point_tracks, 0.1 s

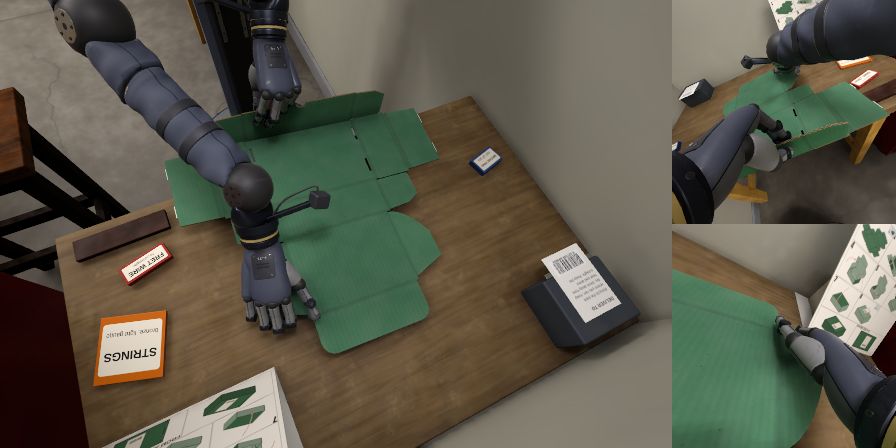R -83 133 628, 10 50 86, 9 86 -51, 0, tips 65 95 79, 23 72 101, 5 75 107, -13 70 101, -31 62 87. L -141 -195 660, -31 56 77, -42 -80 42, 0, tips 15 -37 123, 23 -48 124, 6 -50 124, -10 -42 56, -22 -42 51. Base. Camera 631, 5 -39 -92
0: (270.6, 271.9, 0.525)
1: (288.0, 292.3, 0.633)
2: (288.3, 303.1, 0.623)
3: (0.065, 0.095, 0.079)
4: (0.023, 0.072, 0.101)
5: (0.005, 0.075, 0.107)
6: (-0.013, 0.070, 0.101)
7: (-0.031, 0.062, 0.087)
10: (270.3, 59.7, 0.568)
11: (258.0, 115.0, 0.664)
12: (261.5, 122.3, 0.656)
13: (0.015, -0.037, 0.123)
14: (0.023, -0.048, 0.124)
15: (0.006, -0.050, 0.124)
16: (-0.010, -0.042, 0.056)
17: (-0.022, -0.042, 0.051)
base: (0.000, 0.000, 0.000)

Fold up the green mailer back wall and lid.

0: (278.0, 273.0, 0.523)
1: (294.3, 293.0, 0.631)
2: (294.9, 303.8, 0.621)
3: (0.065, 0.096, 0.080)
6: (-0.013, 0.069, 0.101)
10: (269.6, 69.6, 0.586)
11: (261.7, 123.7, 0.684)
12: (265.4, 130.5, 0.675)
13: (0.020, -0.069, 0.107)
14: (0.018, -0.031, 0.114)
15: (0.005, -0.035, 0.115)
16: (-0.011, -0.043, 0.056)
17: (-0.021, -0.041, 0.052)
